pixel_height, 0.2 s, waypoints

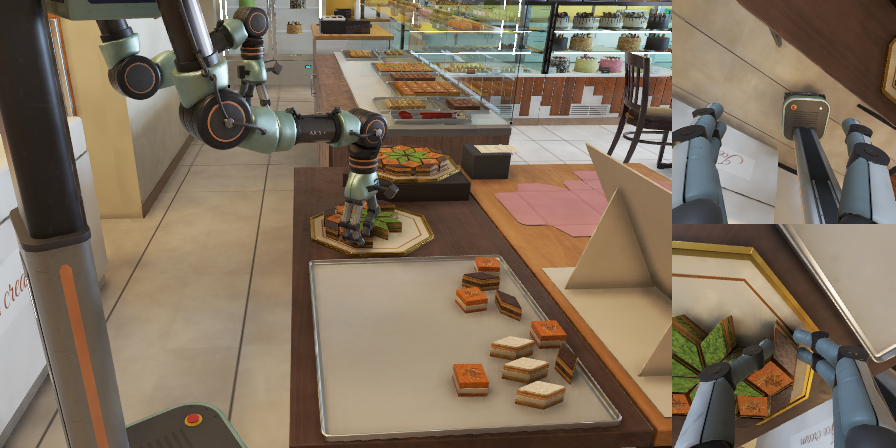R 58 513 1096, 0 100 0, -57 0 -82, 22, tips 0 -19 145, 12 18 146, -12 21 147. L -208 344 1461, 0 100 0, 56 0 -83, 126, tips 0 75 145, 12 -74 147, -12 -74 147. Base. Camera 546, 0 41 91, 100 -1 0

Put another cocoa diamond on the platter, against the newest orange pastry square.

R360234032500500500497t500501500i500500500m500498499 L255115202 B500500500
